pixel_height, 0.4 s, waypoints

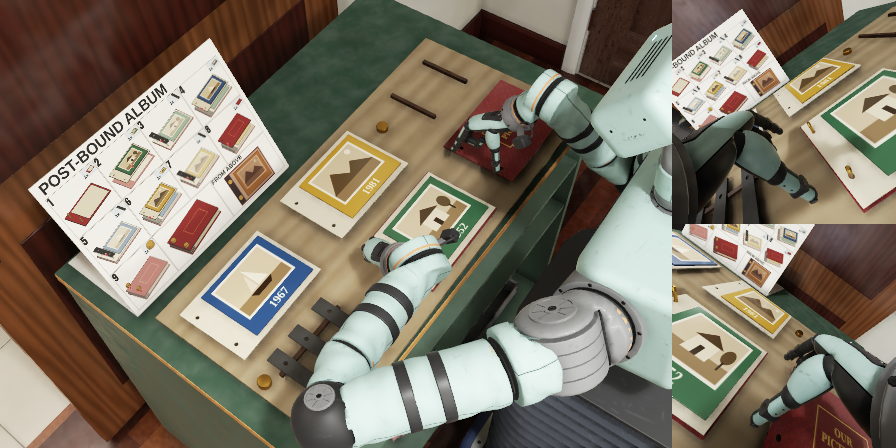R 185 1146 929, -15 97 -20, -80 0 60, 55, tips 13 -8 104, 13 83 106, 6 36 62. L 15 1149 701, 14 97 20, 80 1 -60, 57, tips 13 8 104, 13 -86 104, 5 -37 62. Base. Camera 1226, -5 82 57, 100 6 0

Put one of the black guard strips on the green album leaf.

R474156079501501500501t500500500i500503499m500500500 L386263077500501502499t500500500i500500500m499501500 B500500500
